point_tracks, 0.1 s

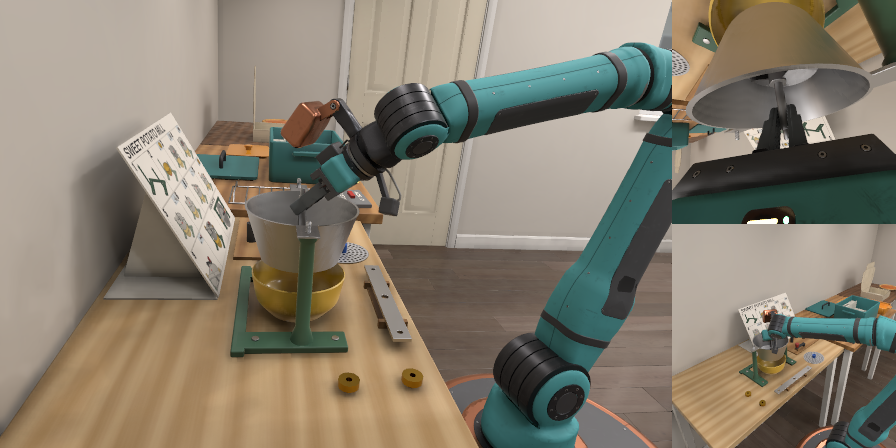R -55 -31 769, -72 49 49, -40 29 -87, 11. Camera 425, 8 -94 -34
0: (355.2, 163.3, 0.710)
1: (305.3, 201.8, 0.782)
2: (296.6, 206.7, 0.755)

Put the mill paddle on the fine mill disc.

0: (355.2, 163.8, 0.710)
1: (309.7, 200.1, 0.796)
2: (292.1, 209.9, 0.742)
